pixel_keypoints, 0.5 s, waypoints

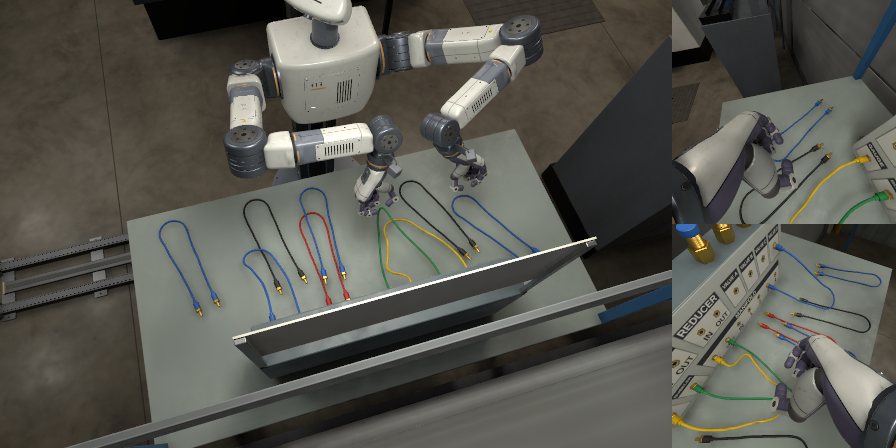R 124 -38 1255, 49 57 66, -85 49 21, 14, tips 17 27 106, 18 68 108, 6 44 75, -10 40 66, -21 39 60. L 351 -94 1287, 1 78 62, -90 28 -34, 15, tips 17 -26 106, 17 -68 108, 6 -43 74, -10 -40 66, -21 -39 59. Base. Camera 1350, 2 -39 -92

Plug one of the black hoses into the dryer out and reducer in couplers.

R524435500550473500540481499t500500500i500500501m499500500r500500500l500500500 L634388499621449498634443500t500500500i500500500m500500500r500500500l500500500 B501392500
